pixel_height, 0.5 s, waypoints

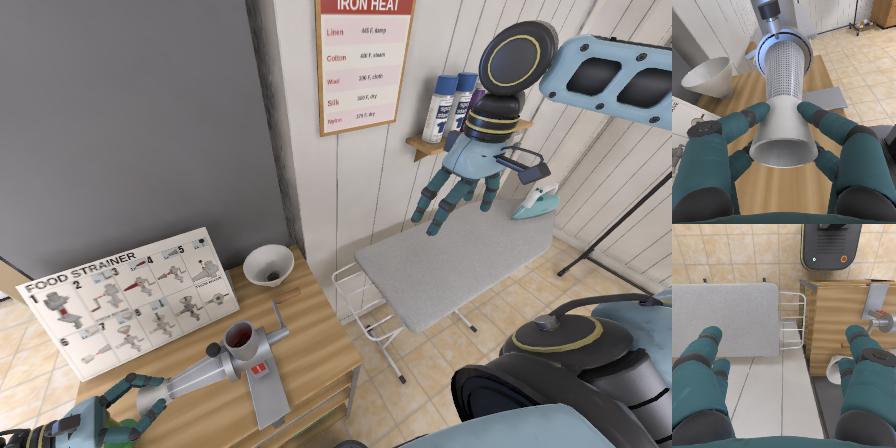R 208 256 324, 0 100 0, -88 0 -47, 112, tips 19 -66 131, 19 66 131, -19 66 131, -19 -66 131. L -366 587 124, 76 37 53, 46 26 -85, 22, tips 20 19 128, 19 -20 129, -19 -23 129, -19 22 129. Base. Camera 749, 0 67 75, 100 0 0

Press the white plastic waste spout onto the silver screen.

R452209492500500500500 L158395160502501494485t498467481i500547463m500548463r502451463 B500500499
